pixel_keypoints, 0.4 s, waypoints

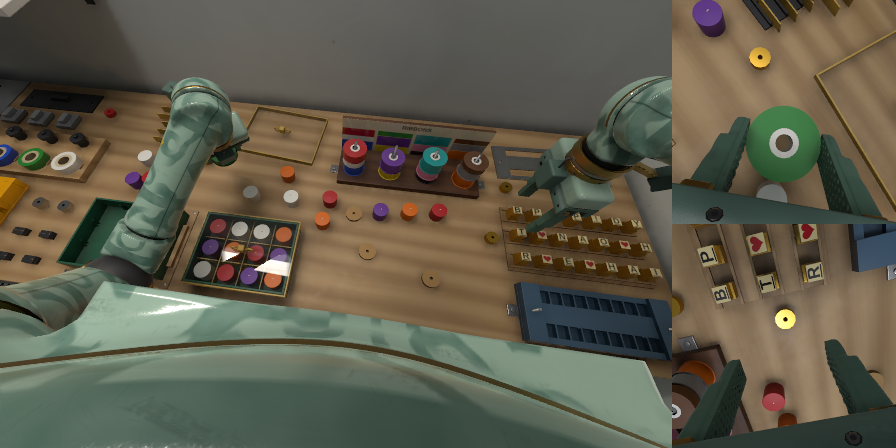R 357 -29 485, -1 44 90, -13 89 -44, 65. L -248 -158 581, -27 0 96, 83 -50 24, 55. Base. Camera 568, 0 -43 -90

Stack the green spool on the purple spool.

R748413500 L447368455467385461437394480 B500500500
